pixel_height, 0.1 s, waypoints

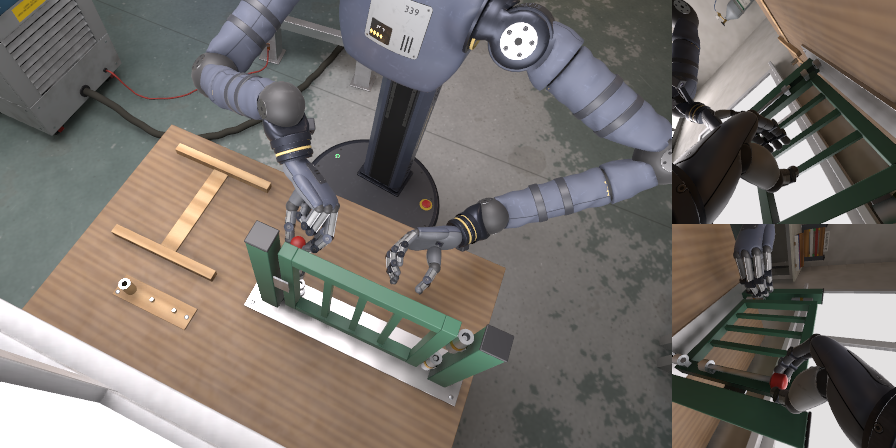R -15 689 310, -32 68 -66, 89 -3 -45, 18, tips 15 27 125, 24 60 126, 6 61 125, -10 43 56, -22 42 51. L 186 798 280, -40 0 -92, 92 -3 -40, 34, tips 15 -22 124, 21 -71 126, 4 -71 125, -13 -72 122, -28 -74 109. Base. Camera 966, 6 89 45, 100 -6 0

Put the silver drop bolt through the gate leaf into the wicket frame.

R301249237500500500486t502519495i499490497m499493497r500500500l501499500 L407280168500502500499t500500500i500500500m500500500r500500500l500500500 B500500500
